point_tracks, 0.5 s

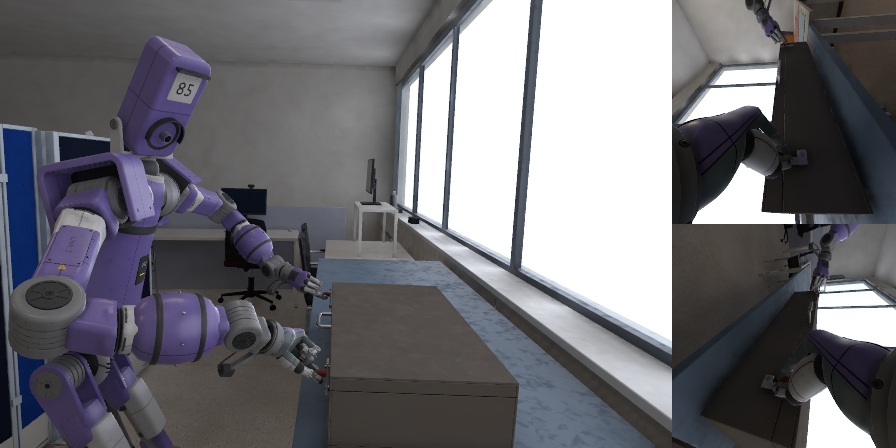R -36 308 906, 74 67 9, 0 -12 99, 0, tips 18 37 123, 17 54 125, 6 45 62, -10 43 55. L -41 240 1474, 87 48 7, -17 18 97, 0, tips 17 -42 122, 17 -56 124, 7 -45 62, -10 -43 56. Base. Camera 543, 3 -99 -12
0: (272.9, 335.8, 0.895)
1: (317.0, 375.9, 0.896)
2: (317.3, 371.4, 0.916)
3: (0.018, 0.037, 0.123)
4: (0.017, 0.054, 0.125)
5: (0.006, 0.045, 0.062)
6: (-0.010, 0.043, 0.055)
10: (290.9, 278.2, 1.466)
11: (322.2, 295.3, 1.484)
12: (323.1, 295.2, 1.465)
13: (0.017, -0.042, 0.122)
14: (0.017, -0.056, 0.124)
15: (0.007, -0.045, 0.062)
16: (-0.010, -0.043, 0.056)
base: (0.000, 0.000, 0.000)

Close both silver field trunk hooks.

0: (271.9, 337.0, 0.899)
1: (315.9, 376.9, 0.899)
2: (316.3, 372.3, 0.919)
3: (0.016, 0.044, 0.121)
4: (0.019, 0.043, 0.121)
5: (0.006, 0.045, 0.063)
6: (-0.010, 0.043, 0.056)
10: (290.1, 279.3, 1.464)
11: (321.7, 296.2, 1.482)
12: (322.6, 296.0, 1.462)
13: (0.017, -0.049, 0.120)
14: (0.018, -0.047, 0.121)
16: (-0.010, -0.044, 0.056)
